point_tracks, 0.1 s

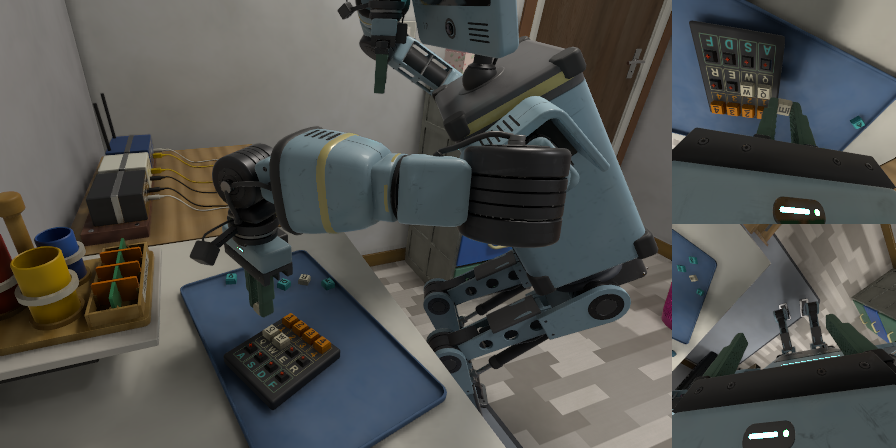R 95 -302 850, -2 88 48, 14 -47 87, 110. L -115 121 611, -2 88 47, -66 -37 66, 18. Base. Camera 467, 2 -88 -48
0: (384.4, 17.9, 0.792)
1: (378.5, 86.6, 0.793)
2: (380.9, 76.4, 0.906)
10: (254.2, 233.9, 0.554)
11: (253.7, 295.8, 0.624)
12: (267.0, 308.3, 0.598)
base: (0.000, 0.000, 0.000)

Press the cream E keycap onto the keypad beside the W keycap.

0: (384.6, 17.9, 0.792)
1: (378.6, 86.6, 0.793)
2: (381.0, 76.5, 0.907)
10: (262.8, 240.3, 0.540)
11: (259.5, 306.6, 0.602)
12: (276.4, 312.1, 0.592)
